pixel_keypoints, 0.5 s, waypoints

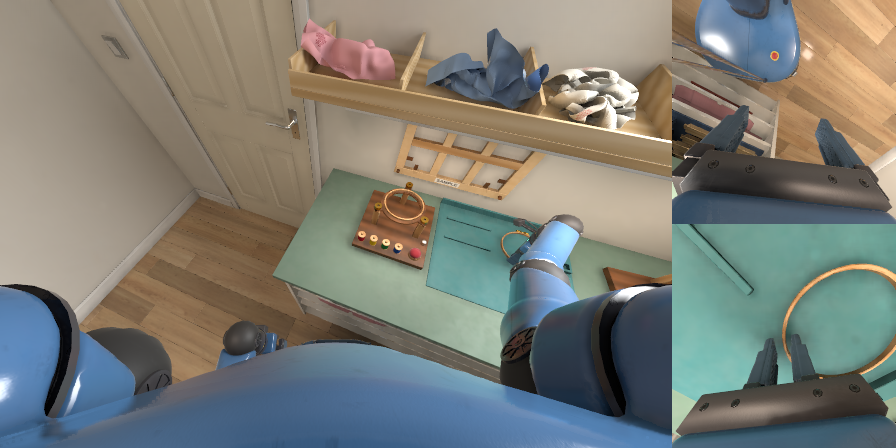R 677 131 849, 0 55 84, 81 -49 32, 22. L -212 381 693, 0 55 84, -100 0 0, 94. Base. Camera 1630, 0 -55 -84

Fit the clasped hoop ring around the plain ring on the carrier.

R699529504674554508677549500 L420676500 B500500500
